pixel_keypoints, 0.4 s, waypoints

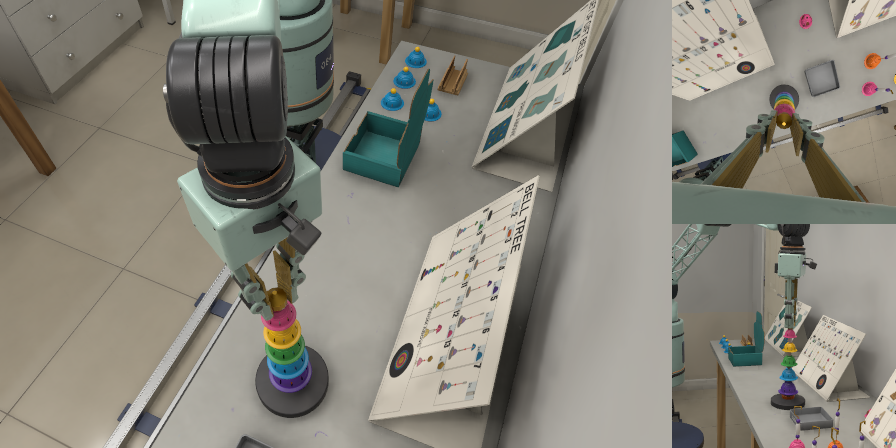R -82 93 697, 1 60 80, -78 51 -37, 28. Base. Camera 935, -1 -60 -80

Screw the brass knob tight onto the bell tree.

R427526499451593495424613504 B500500500
